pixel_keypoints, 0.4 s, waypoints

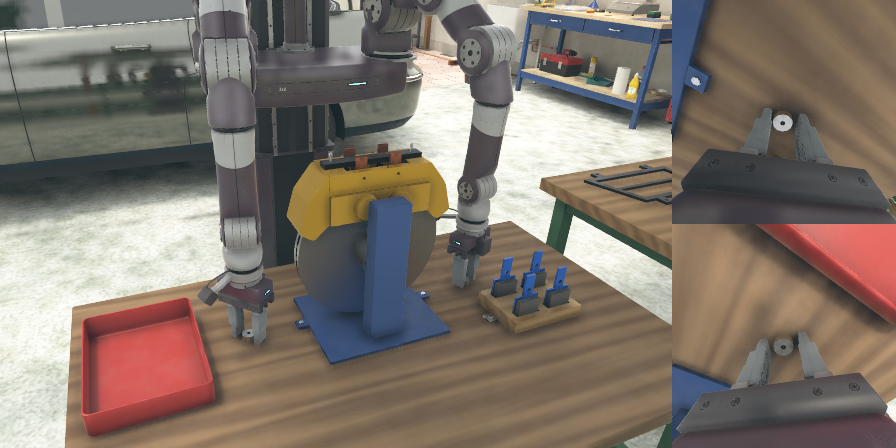R -170 210 1027, -1 89 45, -90 -21 39, 40. L 294 121 1210, -1 89 46, 71 -31 63, 35. Base. Camera 1377, 1 -89 -46

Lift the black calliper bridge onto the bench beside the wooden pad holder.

R406544475 L637460468638528467621539470 B500500500
